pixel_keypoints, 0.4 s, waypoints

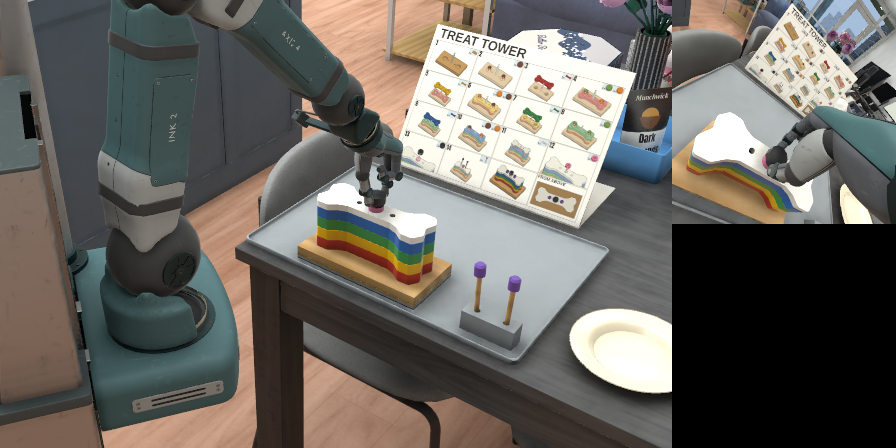R 68 -50 1347, -2 84 54, 70 -37 61, 15, tips 14 26 125, 16 67 126, 7 45 70. Base. Camera 834, 2 -84 -54

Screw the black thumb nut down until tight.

R544354499531459498548446501t499495499i501504499m500500499 B500500500
